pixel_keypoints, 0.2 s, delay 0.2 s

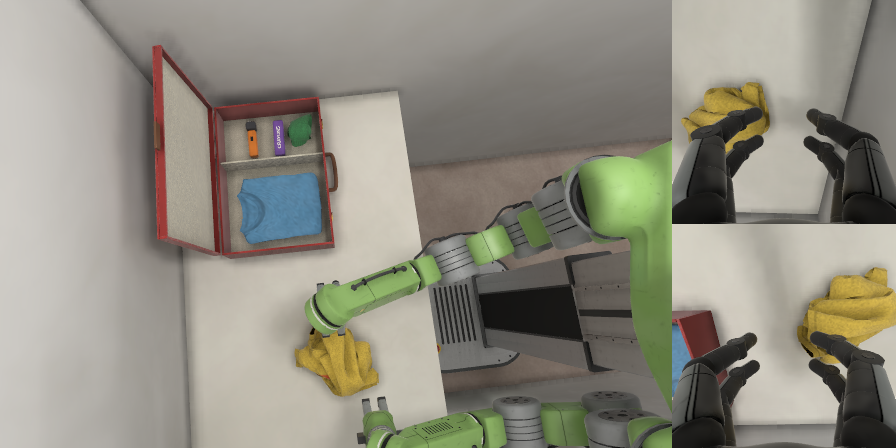R -12 211 1072, 0 20 98, 12 97 -19, 59, tips 18 -37 147, 18 37 146, -18 38 147, -18 -38 147. L 94 468 1025, 0 19 98, 12 97 -19, 49, tips 18 33 147, 18 -32 147, -18 -32 147, -18 33 147. Base. Camera 1257, -1 -19 -98

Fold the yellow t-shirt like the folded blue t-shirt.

R494623513492607511496649508t500503500i500496500m500496500r500504500 L543813500540817499536766501t500500500i500500500r500499500 B500500500
